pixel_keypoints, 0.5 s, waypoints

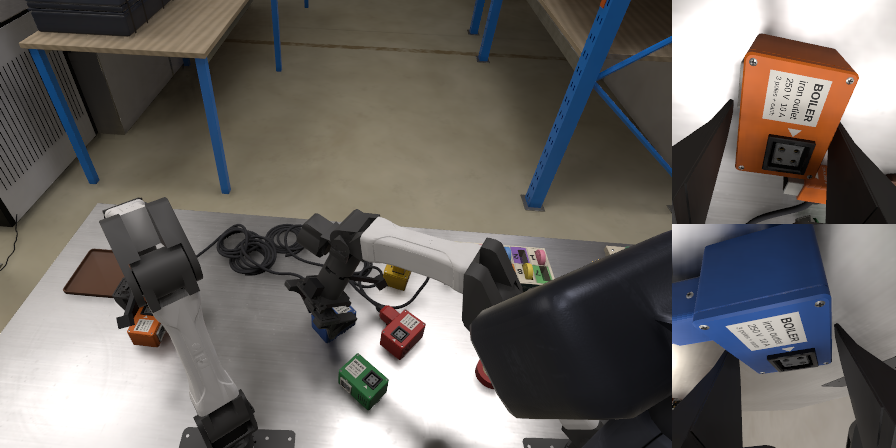R -27 202 933, -43 81 39, 57 58 -58, 75. L -384 199 942, -1 74 68, -99 -9 8, 75. Camera 817, 2 -73 -68

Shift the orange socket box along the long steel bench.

R511578500474621500499669500 L301586500303638500332643503
